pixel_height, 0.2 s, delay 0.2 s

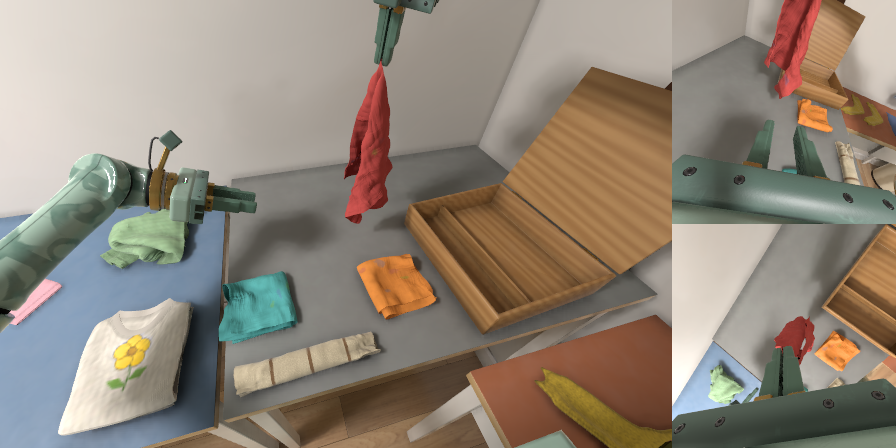R 75 114 483, -5 97 25, 90 15 -40, 2. L -164 331 380, 89 38 23, 30 -15 -94, 26. Base. Head -14 46. Camera 505, 0 72 70, 100 0 0

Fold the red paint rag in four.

R372054393495509501501 L252199173509503494500 B500500500 E501500
